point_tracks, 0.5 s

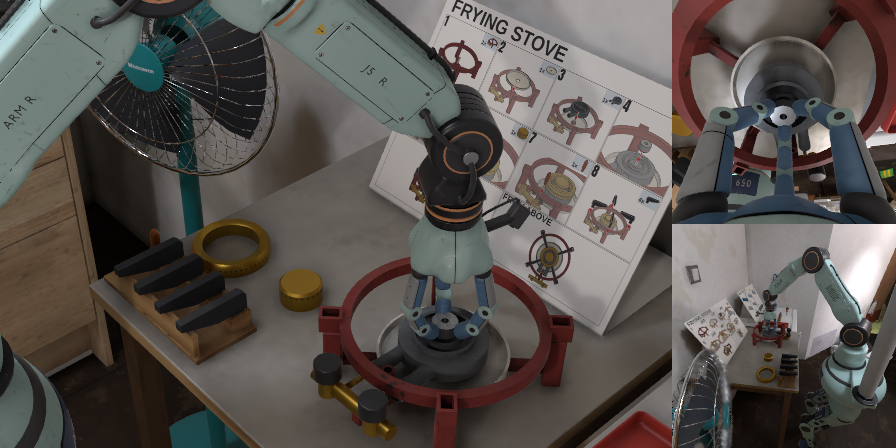R 123 109 1204, 1 79 61, 1 61 -79, 22, tips 0 -20 146, 16 10 146, -15 10 146. Base. Camera 909, -1 -79 -61
0: (450.4, 235.9, 1.131)
1: (442.4, 307.1, 1.220)
2: (445.9, 332.6, 1.187)
3: (0.000, -0.020, 0.146)
4: (0.016, 0.010, 0.146)
5: (-0.015, 0.010, 0.146)
base: (0.000, 0.000, 0.000)

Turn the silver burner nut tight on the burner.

0: (449.6, 234.5, 1.131)
1: (453.7, 314.3, 1.209)
2: (433.0, 322.4, 1.199)
3: (0.000, -0.003, 0.138)
4: (-0.005, -0.003, 0.133)
5: (0.003, -0.007, 0.133)
